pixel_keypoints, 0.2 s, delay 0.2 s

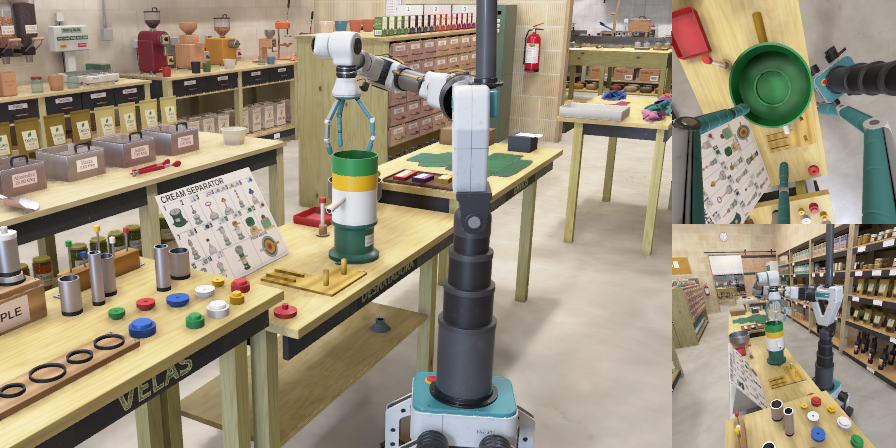R 31 -225 2163, 1 96 29, 27 28 -92, 119, tips 0 -66 200, 56 32 199, -58 33 199. Base. Camera 773, 0 -96 -29

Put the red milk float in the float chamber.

R494346455485405446505414466t500520500i482490500m518490500 B500500500
